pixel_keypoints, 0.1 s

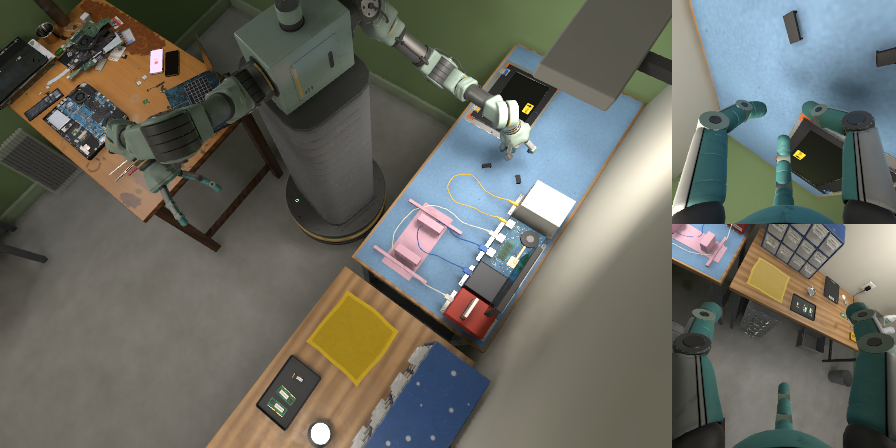R -383 -43 1043, 59 72 36, -70 68 -23, 142, tips 0 -82 147, 71 41 147, -71 41 147. L 658 -276 1373, 59 25 76, -79 36 49, 47, tips 0 32 147, 27 -16 146, -27 -16 146. Base. Camera 1379, -11 -32 -94

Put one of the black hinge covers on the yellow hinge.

R324423500 L673373499674405495694384495t500501500i500500500m500500500 B500500500
